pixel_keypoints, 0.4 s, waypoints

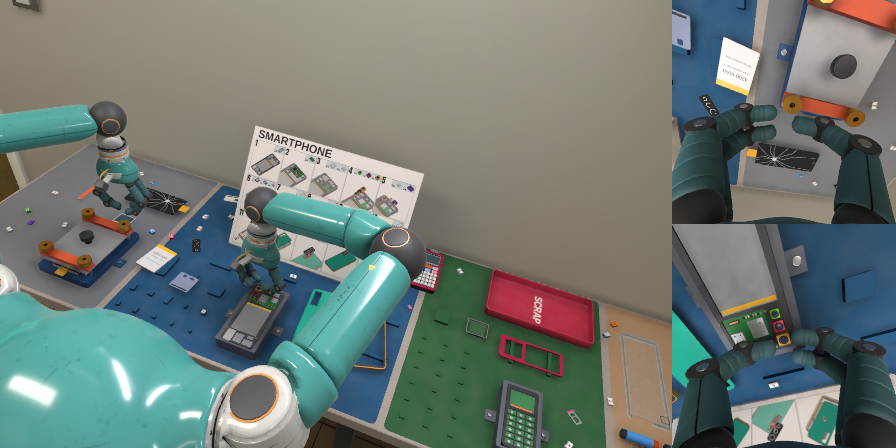R -171 142 1116, -12 76 64, -82 -44 36, 14, tips 0 -17 129, 12 15 130, -12 14 130. L -490 -32 1157, -11 77 62, -98 -19 5, 14, tips 0 17 129, 12 -15 131, -12 -15 130. Base. Camera 881, 9 -76 -65

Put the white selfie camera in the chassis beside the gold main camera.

R425529491t500500500i500500500m500500500 L282413500284476500296480500t500499499i500499500m500500500 B500500500
